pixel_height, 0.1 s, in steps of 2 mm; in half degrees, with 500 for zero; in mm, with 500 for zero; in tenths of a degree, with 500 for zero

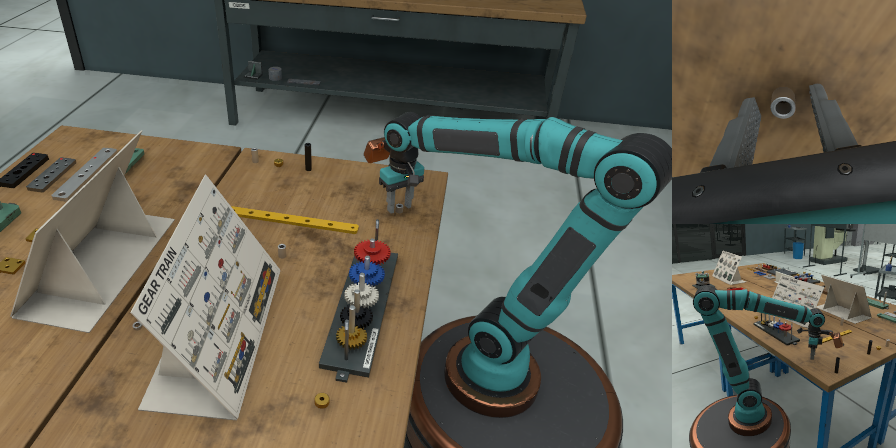R 173 947 1348, 0 100 0, -89 0 -45, 44. Base. Camera 1818, 0 60 80, 100 0 0

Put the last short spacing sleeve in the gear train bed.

R398204435500500500468 B500500500
